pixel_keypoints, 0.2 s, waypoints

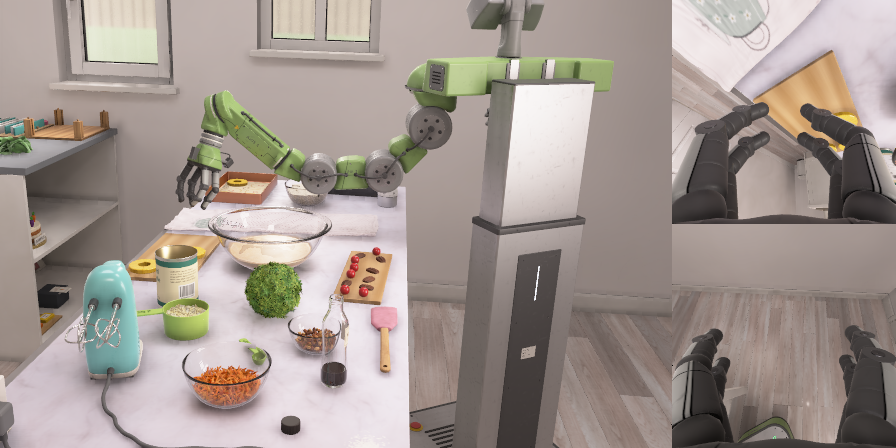R 601 -364 2428, -2 46 89, 100 3 1, 126, tips 18 -74 147, 18 74 147, -18 74 147, -18 -74 147. L -373 -61 1826, -30 96 2, 73 24 -64, 33, tips 18 25 147, 18 -24 147, -18 -24 146, -18 24 146. Base. Camera 1519, 3 -95 -30

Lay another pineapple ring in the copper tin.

R679310500 L363409467360481465342474463t500500500i500500500m500500500r500500500 B500500500
